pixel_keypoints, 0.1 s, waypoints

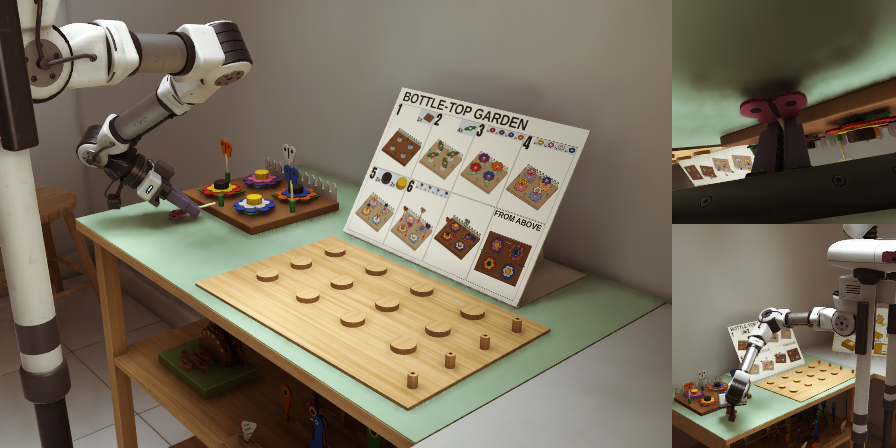R -288 -31 1657, 75 53 40, -23 -36 90, 3. Base. Camera 601, 0 -93 -37

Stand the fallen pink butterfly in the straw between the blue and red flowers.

R307415495357467497356463494 B500500500
